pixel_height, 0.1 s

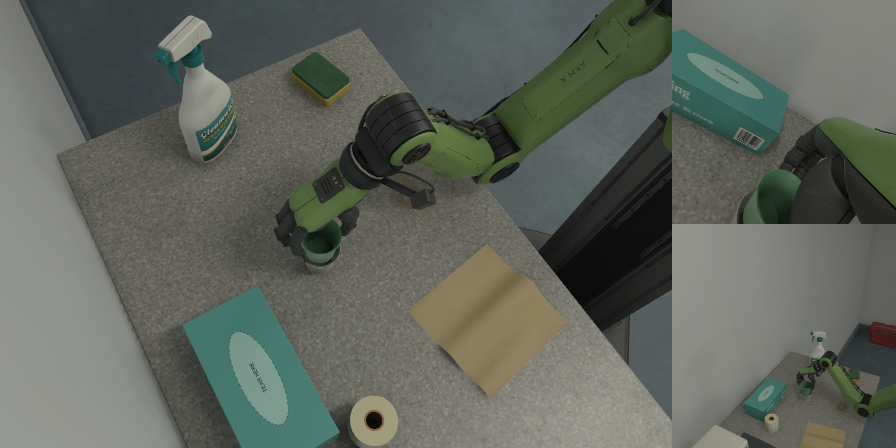R 7 753 349, 0 100 0, -93 0 -38, 57, tips 15 12 124, 21 83 126, 4 84 125, -12 79 122. Camera 853, 3 90 44, 100 -4 0

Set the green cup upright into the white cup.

R321241082500500500485t500503500i500498500m500499500r500501500
